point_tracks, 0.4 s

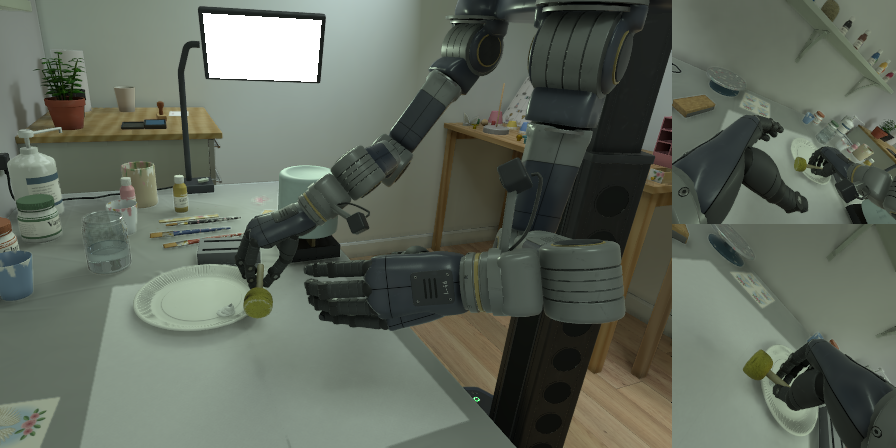R -125 91 747, -31 86 41, -89 -11 -44, 6, tips 16 36 125, 20 59 126, 4 56 125, -13 53 121, -28 53 109. L 25 51 542, -46 -1 89, 88 -14 46, 96, tips 15 12 122, 21 -105 124, 4 -107 125, -13 -106 121, -28 -104 102. Base. Camera 1196, 5 -93 -37
0: (277.9, 215.5, 0.698)
1: (267.0, 278.8, 0.753)
2: (251.6, 277.9, 0.742)
3: (0.016, 0.036, 0.125)
4: (0.020, 0.059, 0.126)
5: (0.004, 0.056, 0.125)
6: (-0.013, 0.053, 0.121)
7: (-0.028, 0.053, 0.109)
10: (419.1, 276.3, 0.436)
11: (395.8, 257.0, 0.569)
12: (312.6, 274.6, 0.516)
13: (0.015, 0.012, 0.122)
14: (0.021, -0.105, 0.124)
15: (0.004, -0.107, 0.125)
16: (-0.013, -0.106, 0.121)
17: (-0.028, -0.104, 0.102)
base: (0.000, 0.000, 0.000)

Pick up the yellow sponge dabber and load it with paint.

0: (271.5, 220.2, 0.664)
1: (247.6, 268.5, 0.740)
2: (236.7, 269.8, 0.727)
3: (0.015, 0.056, 0.117)
4: (0.020, 0.045, 0.121)
5: (0.005, 0.051, 0.123)
6: (-0.013, 0.051, 0.121)
10: (419.2, 276.1, 0.436)
11: (395.9, 256.8, 0.569)
12: (312.7, 274.4, 0.516)
13: (0.015, 0.013, 0.122)
17: (-0.028, -0.105, 0.102)
base: (0.000, 0.000, -0.001)
